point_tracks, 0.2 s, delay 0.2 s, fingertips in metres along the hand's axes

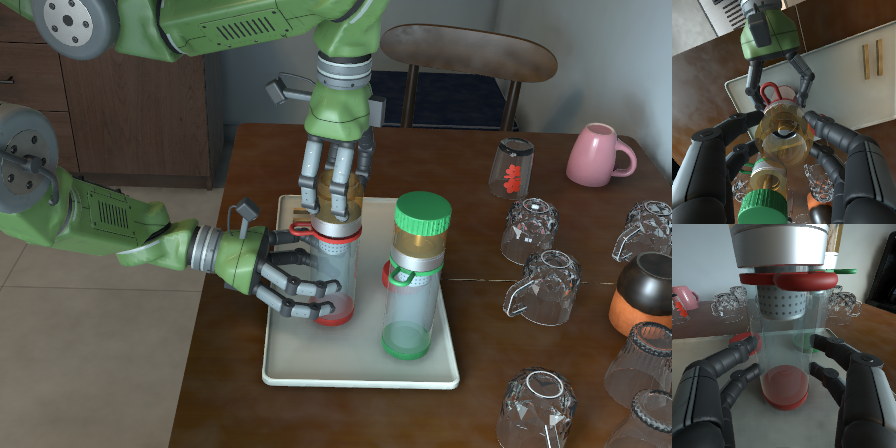R -8 71 956, 97 24 4, -10 55 -83, 54, tips 18 -35 146, 18 35 146, -18 35 146, -18 -35 146. L 1 -35 884, -5 83 56, 33 -51 79, 42, tips 20 29 146, 18 -29 146, -18 -31 146, -18 31 146. Base. Camera 656, 4 -83 -56
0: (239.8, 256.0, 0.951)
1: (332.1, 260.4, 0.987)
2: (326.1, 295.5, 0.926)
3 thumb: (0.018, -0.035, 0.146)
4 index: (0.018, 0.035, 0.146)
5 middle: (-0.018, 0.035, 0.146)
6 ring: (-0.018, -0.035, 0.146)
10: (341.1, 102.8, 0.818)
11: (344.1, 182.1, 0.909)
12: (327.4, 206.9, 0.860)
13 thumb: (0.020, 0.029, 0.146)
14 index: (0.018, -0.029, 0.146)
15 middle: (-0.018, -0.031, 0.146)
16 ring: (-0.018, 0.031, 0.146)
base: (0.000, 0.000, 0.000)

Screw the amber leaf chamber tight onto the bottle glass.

0: (239.3, 256.0, 0.951)
1: (331.1, 263.5, 0.981)
2: (326.4, 291.5, 0.932)
3 thumb: (0.018, -0.012, 0.140)
4 index: (0.018, 0.001, 0.135)
5 middle: (-0.018, 0.001, 0.135)
6 ring: (-0.018, -0.002, 0.136)
10: (342.0, 103.4, 0.817)
11: (354.9, 191.2, 0.892)
12: (318.5, 197.5, 0.876)
13 thumb: (0.019, 0.008, 0.138)
14 index: (0.018, 0.002, 0.134)
15 middle: (-0.018, 0.001, 0.135)
16 ring: (-0.018, -0.002, 0.134)
